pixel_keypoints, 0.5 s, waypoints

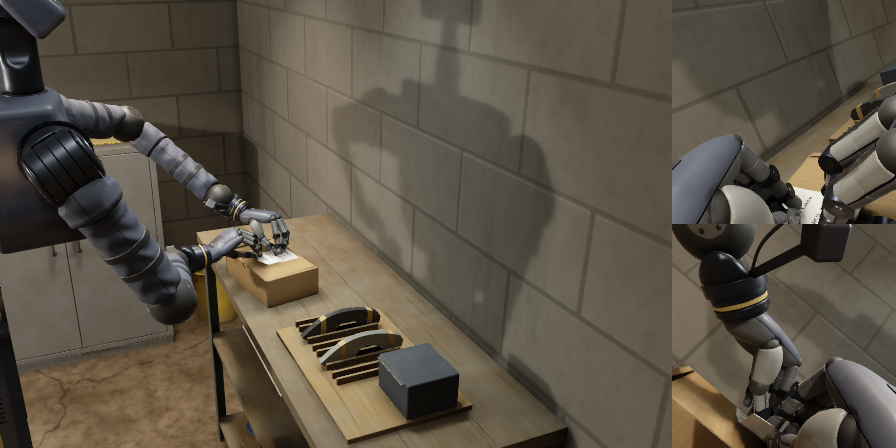R -211 72 1734, 71 38 59, 43 -90 6, 0, tips 14 41 125, 22 54 125, 3 53 125, -12 48 121, -28 51 109. L -153 67 1766, 40 91 -6, -86 40 32, 0, tips 15 -41 124, 21 -51 126, 4 -49 125, -12 -51 121, -27 -53 109. Base. Camera 809, 0 -93 -37

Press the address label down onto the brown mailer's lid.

R380513500415548500420529500t501488499i500507500m500508500r500511500l500511500 L423476501438540501444537501t502484494i499510496m500503498r500500500l500500500 B500500500
